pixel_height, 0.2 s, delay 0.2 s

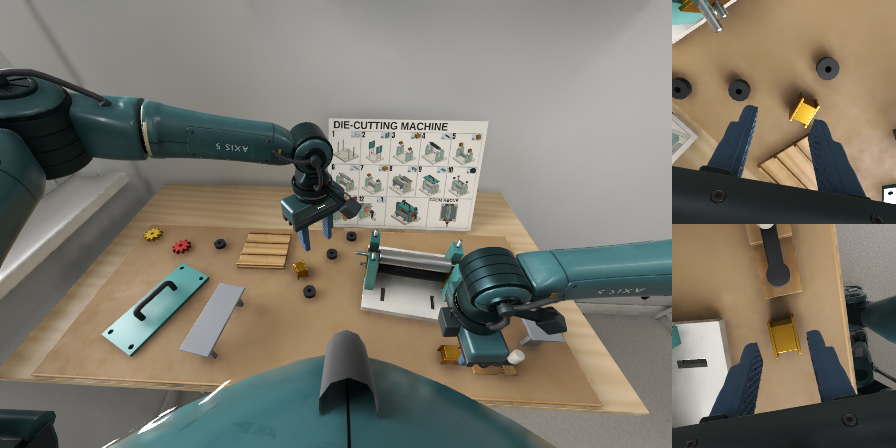R 220 460 161, 17 99 -1, -4 0 -100, 39. L -41 397 355, 0 100 1, -79 0 -61, 44. Base. Camera 539, 0 71 71, 100 0 0

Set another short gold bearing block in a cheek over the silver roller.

R460344079500500500500 L299254078500526502500
